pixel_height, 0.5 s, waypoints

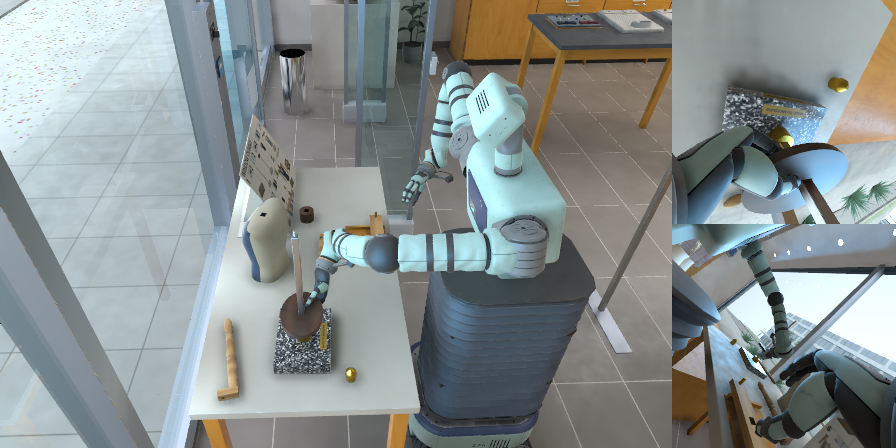R 241 1010 1328, -39 77 -51, -47 -64 -60, 54, tips 13 6 104, 17 72 105, 4 72 105. L -84 1019 873, -48 -8 -88, 5 -100 6, 7, tips 12 -29 104, 18 -48 105, 3 -49 105. Base. Camera 1142, -1 64 77, 100 1 0

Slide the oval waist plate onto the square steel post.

R409200132500500500499t500500500m500500500 L308307120500500500493t500501499i500500500m500500500 B500500500
